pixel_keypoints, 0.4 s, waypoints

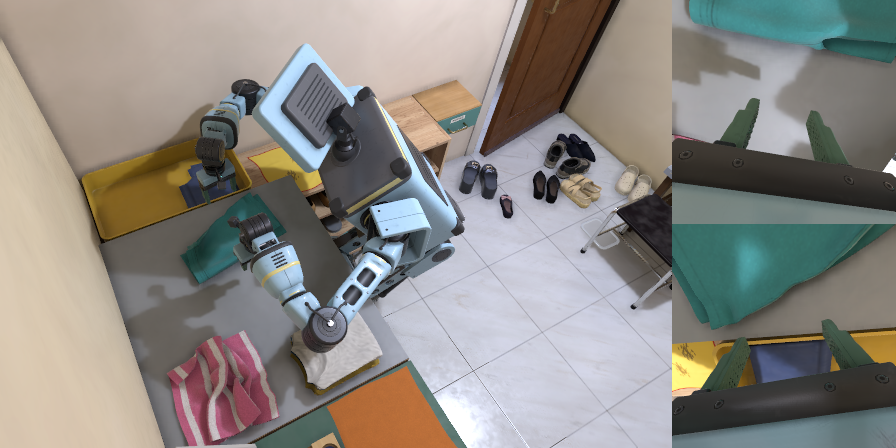R -382 -100 1725, -3 59 81, -80 46 -37, 85. L -239 107 1519, -17 45 88, 80 -45 39, 56. Base. Camera 1754, 4 -60 -80

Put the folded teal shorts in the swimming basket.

R381440487399468485376487488 L408496573421514567397534566 B500500500
